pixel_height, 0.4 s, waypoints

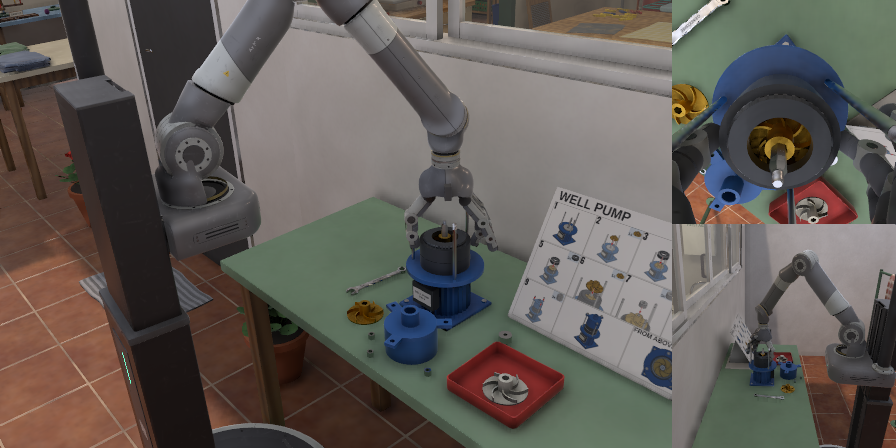R 186 718 1306, 1 100 0, 100 -1 -7, 106, tips 0 -69 175, 30 95 176, 0 60 178, -30 95 176. Camera 891, -4 45 89, 100 8 0

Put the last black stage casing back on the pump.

R446237173500500501521t500491501i500515492m500512500r500515492
